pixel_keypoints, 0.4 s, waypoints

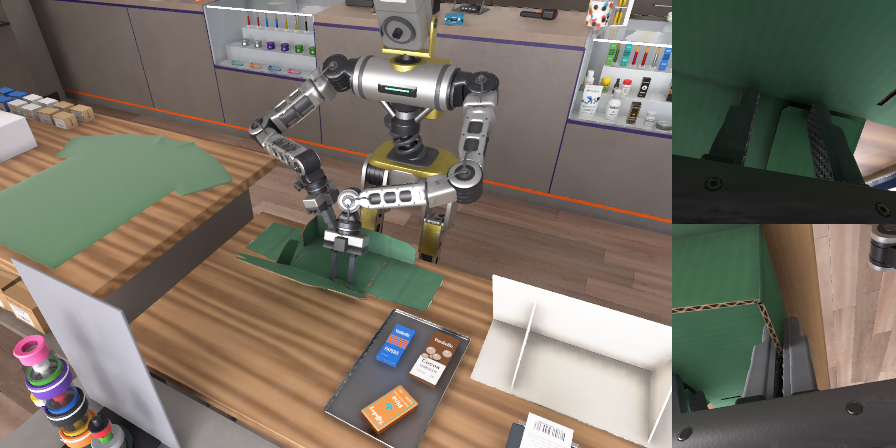R -8 5 1427, 34 84 41, 49 -54 69, 3. L 16 139 1296, -11 97 21, 91 19 -38, 38. Base. Camera 892, -4 -81 -58

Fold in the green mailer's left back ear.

R482448500495503503497499498 L517491505515557510508555499 B500500500
